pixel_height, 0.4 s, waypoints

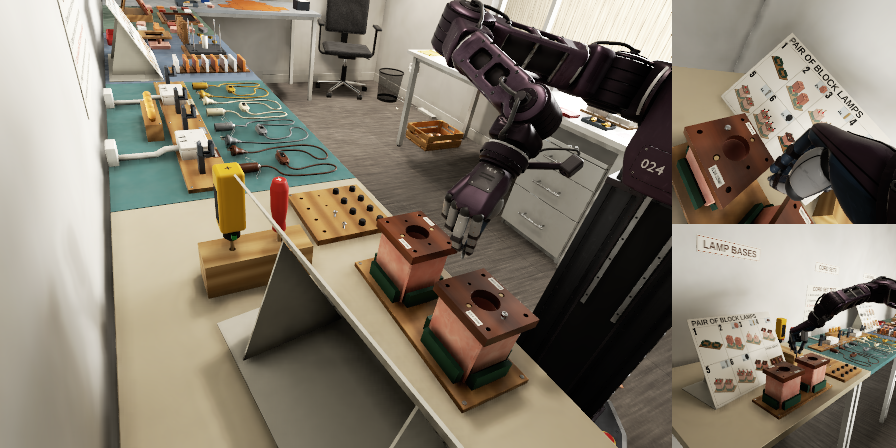R 227 338 458, 0 100 1, -70 0 -71, 1, tips 12 30 104, 20 42 105, 5 45 106, -8 34 52, -18 34 47. Base. Camera 519, 6 57 82, 99 -10 0

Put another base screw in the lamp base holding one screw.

R476262166500500500499t501505499i500501500m500498500r500500501l499499501 B500500500
